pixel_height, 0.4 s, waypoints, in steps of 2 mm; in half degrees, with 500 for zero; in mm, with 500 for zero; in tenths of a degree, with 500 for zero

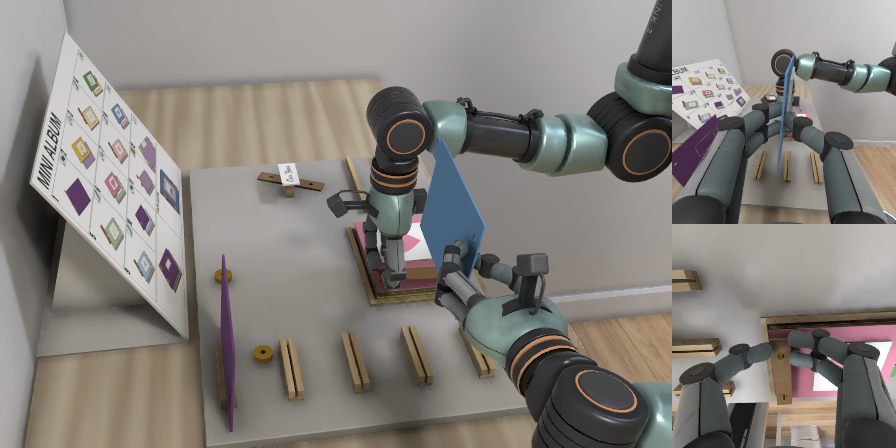R 89 706 858, -1 100 -1, -18 1 98, 15, tips 0 -20 130, 12 12 132, -12 12 132. L 148 497 627, -25 9 96, 97 8 24, 0, tips 0 6 145, 12 -6 147, -12 -7 146. Base. Camera 1554, 2 59 81, 100 -3 0

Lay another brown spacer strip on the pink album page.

R383274423500500500485t500509495i500494497m500494497 L467260529500500499500t500478487i500519490m500514494 B500500500
